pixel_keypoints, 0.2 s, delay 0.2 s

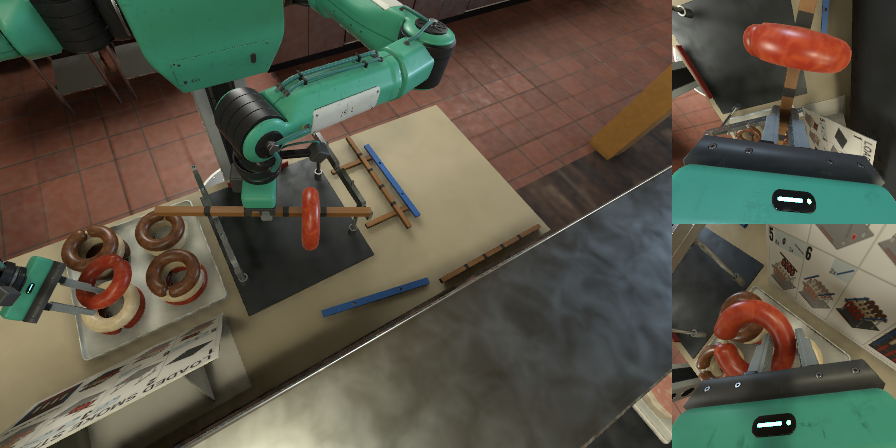R -496 157 666, 58 40 71, -23 92 -33, 32. L -127 -26 599, -9 48 87, 5 88 -47, 13. Base. Camera 864, 7 -47 -88

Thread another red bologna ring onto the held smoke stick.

R198565506279562440273595450 L423416499430484504431470494 B500500500
